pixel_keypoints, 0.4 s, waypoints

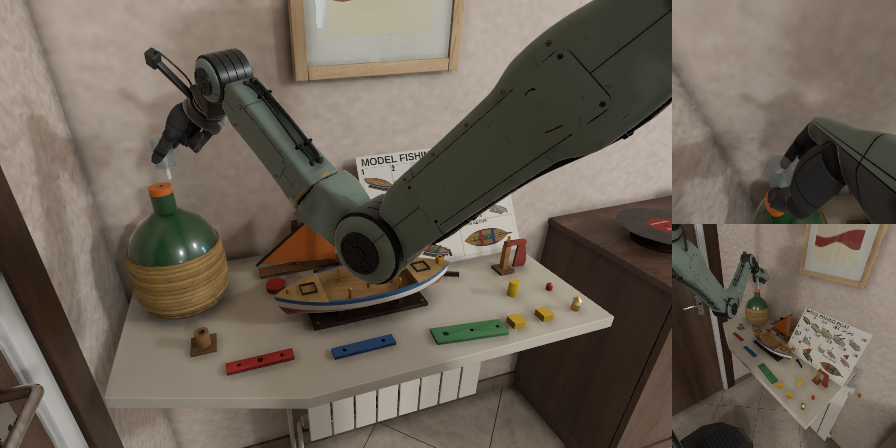R -338 -145 784, -68 64 34, 2 -46 89, 20, tips 20 28 149, 20 81 150, 8 54 76, -14 51 67. Camera 569, -3 -89 -46

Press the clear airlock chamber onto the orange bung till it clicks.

R353332507316401516321396498t502515497i502486497m500499501r500500500
